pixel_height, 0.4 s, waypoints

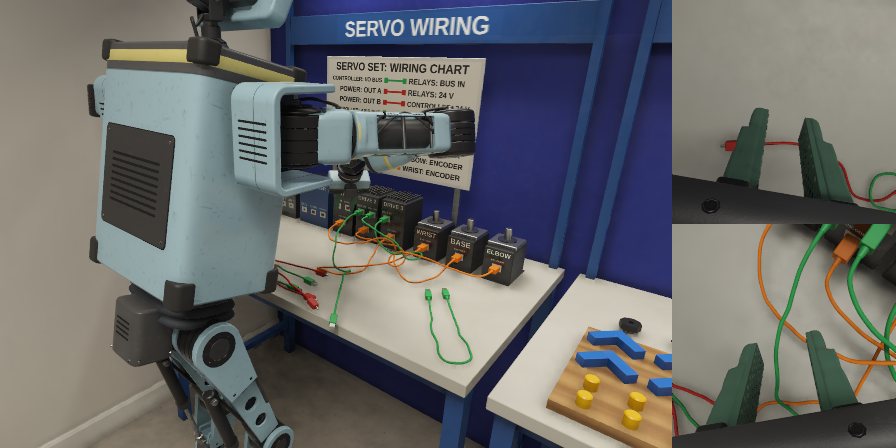R 33 400 1259, -9 88 48, 99 1 16, 34. L -327 347 1490, 23 95 20, 67 0 -74, 25. Base. Camera 566, 1 34 94, 100 -2 0

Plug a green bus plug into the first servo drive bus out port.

R340215155501442501500 L236167219 B500500500
